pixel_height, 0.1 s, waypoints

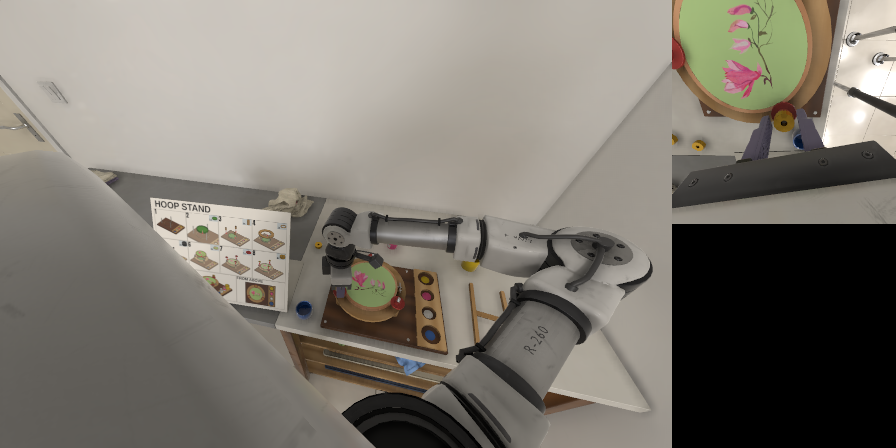R 12 543 335, 0 100 0, 3 0 -100, 35. Base. Camera 648, 0 68 73, 100 0 0

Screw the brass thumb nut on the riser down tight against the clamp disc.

R340285105500447499500 B501500500
